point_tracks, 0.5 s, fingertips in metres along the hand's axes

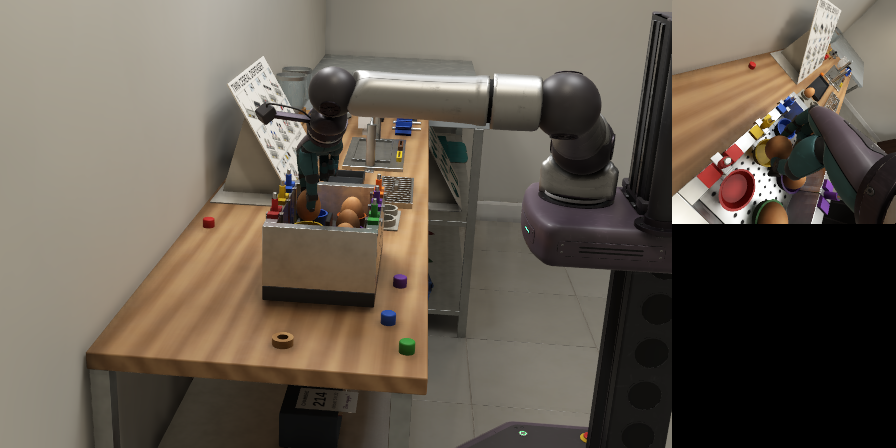R -47 -44 1512, -3 95 32, -19 -32 93, 20, tips 15 22 125, 15 71 126, 7 45 64, -10 42 58, -22 41 53. Base. Camera 593, 3 -94 -33
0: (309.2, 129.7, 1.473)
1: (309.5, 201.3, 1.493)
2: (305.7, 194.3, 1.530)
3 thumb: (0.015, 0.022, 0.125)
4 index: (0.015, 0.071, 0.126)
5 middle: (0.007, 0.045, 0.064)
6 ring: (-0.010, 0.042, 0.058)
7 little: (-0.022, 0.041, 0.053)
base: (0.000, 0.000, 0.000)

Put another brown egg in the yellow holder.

0: (309.1, 147.7, 1.484)
1: (308.6, 217.1, 1.511)
2: (306.3, 212.6, 1.534)
3 thumb: (0.015, 0.030, 0.123)
4 index: (0.016, 0.063, 0.124)
7 little: (-0.021, 0.041, 0.053)
